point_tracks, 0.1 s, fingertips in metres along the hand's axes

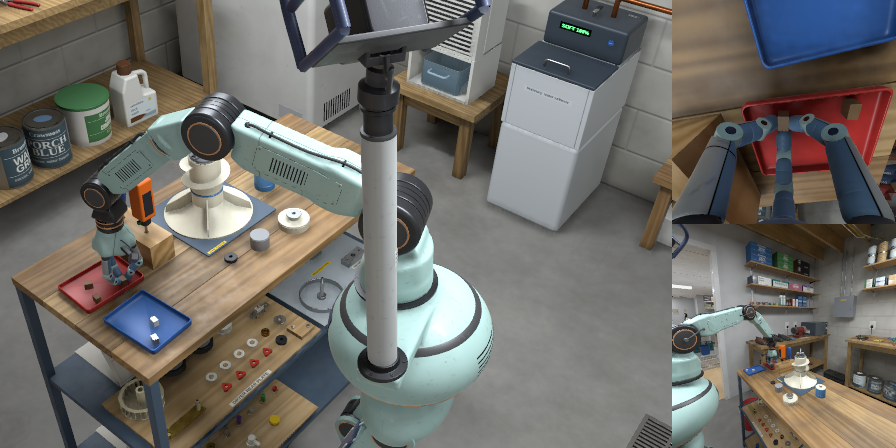R -503 121 1805, -3 78 62, -98 10 -18, 8, tips 0 -15 147, 12 7 147, -7 4 143. Base. Camera 2045, 3 -78 -63
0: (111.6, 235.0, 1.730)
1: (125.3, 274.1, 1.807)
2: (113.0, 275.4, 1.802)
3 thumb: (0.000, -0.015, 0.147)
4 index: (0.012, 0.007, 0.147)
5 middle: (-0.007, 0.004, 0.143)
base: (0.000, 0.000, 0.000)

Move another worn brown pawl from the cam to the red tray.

0: (111.8, 234.9, 1.730)
1: (126.8, 273.8, 1.808)
2: (111.7, 275.5, 1.801)
3 thumb: (0.000, -0.019, 0.147)
4 index: (0.015, 0.008, 0.147)
5 middle: (-0.010, 0.006, 0.143)
